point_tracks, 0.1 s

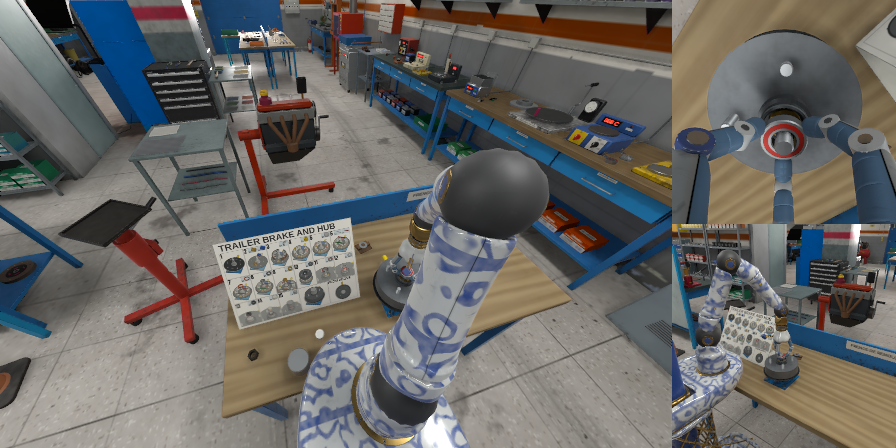R 234 154 739, 1 70 71, -51 -61 61, 39, tips 0 -28 146, 24 13 146, -24 13 146. Base. Head -15 46. Camera 1616, 0 -70 -72
0: (415.1, 246.9, 0.653)
1: (412.5, 276.4, 0.721)
2: (400.0, 263.2, 0.756)
3: (0.000, -0.028, 0.146)
4: (0.024, 0.013, 0.146)
5: (-0.024, 0.013, 0.146)
base: (0.000, 0.000, 0.000)
head: (-0.260, 0.799)

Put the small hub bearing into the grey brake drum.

0: (414.7, 247.9, 0.656)
1: (410.5, 275.5, 0.728)
2: (401.2, 265.6, 0.755)
3: (0.000, -0.015, 0.142)
4: (0.009, 0.004, 0.139)
5: (-0.009, 0.003, 0.139)
